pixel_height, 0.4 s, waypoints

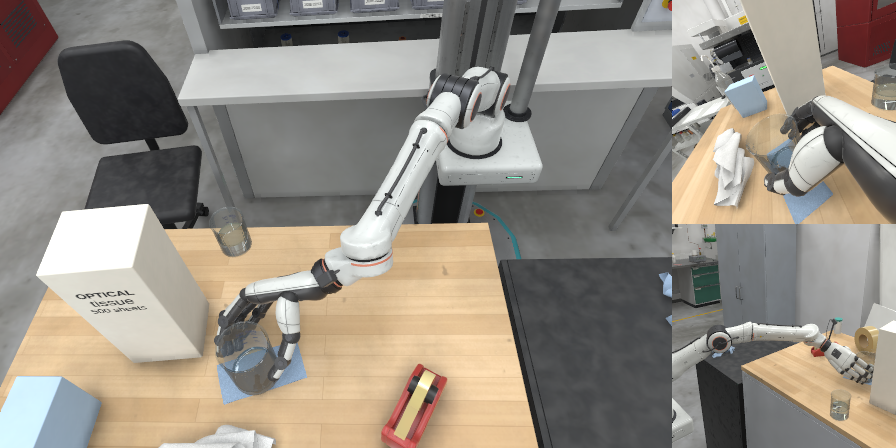R -211 782 315, -37 59 -72, -89 0 45, 84, tips 22 14 177, 30 119 178, 6 119 178, -18 115 174, -38 123 156. Camera 846, -6 79 62, 100 7 0

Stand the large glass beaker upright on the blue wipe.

R249357062500500500506t499498500i500503500m500504500r500504500l500502499
